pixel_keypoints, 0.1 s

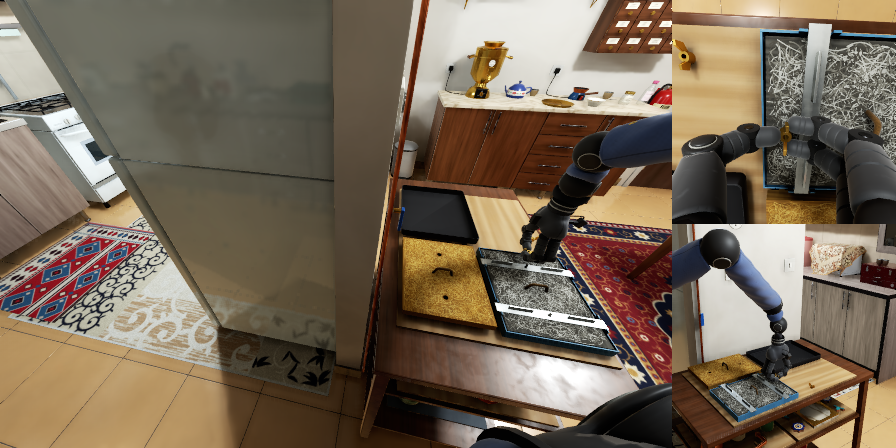R 620 97 798, -1 77 64, -23 62 -75, 5, tips 0 -15 158, 15 13 160, -15 12 160. Base. Camera 656, -1 -77 -64

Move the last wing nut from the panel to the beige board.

R705487549685526539687530549t500504498i500497499m500496498 B500500500
